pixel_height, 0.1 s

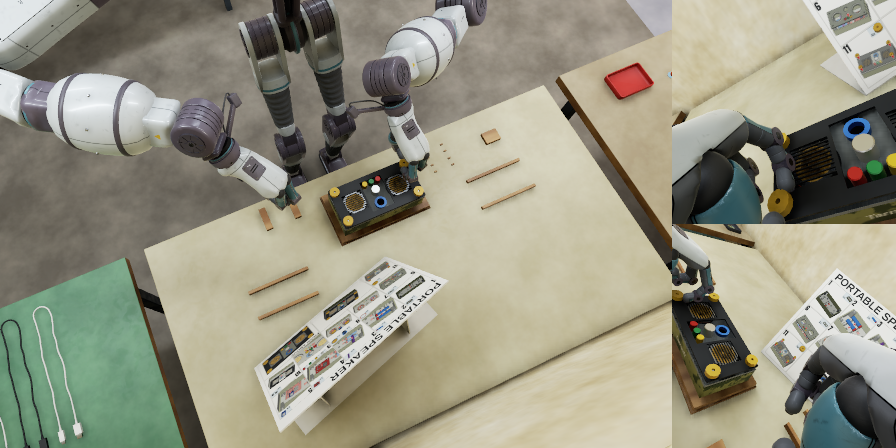R -153 992 395, 0 100 1, 85 0 -53, 15, tips 24 34 133, 26 83 135, 9 55 92. L 162 1109 522, 3 100 -1, -63 2 78, 3, tips 15 -40 133, 37 -73 135, 9 -55 90. Base. Camera 1185, -1 95 31, 100 1 0

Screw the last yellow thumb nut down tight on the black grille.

R272193193500500500499t500500500i501500500m500500500 L404163075500500500497t496498500i502501500m500500500
